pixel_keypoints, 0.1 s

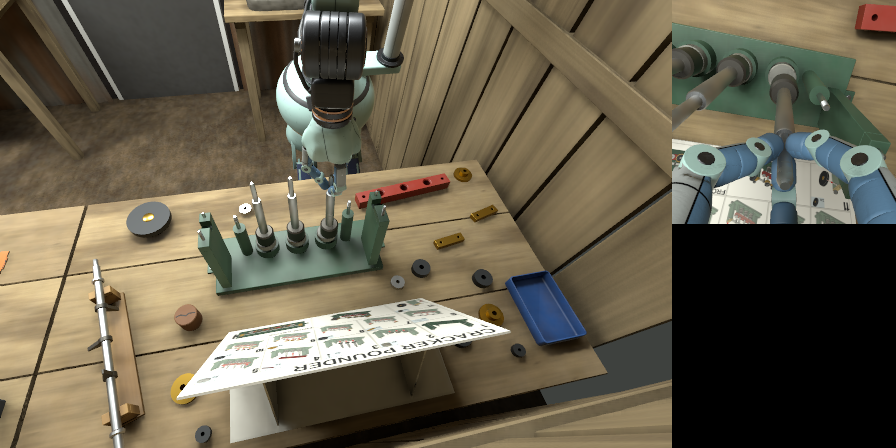R -10 -75 601, -3 57 82, 99 14 -6, 4, tips 0 -9 146, 9 5 147, -10 5 146. Base. Camera 685, 4 -57 -82

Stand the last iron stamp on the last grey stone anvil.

R492358512486434511496435511t500513492i483489488m517490489 B500500500
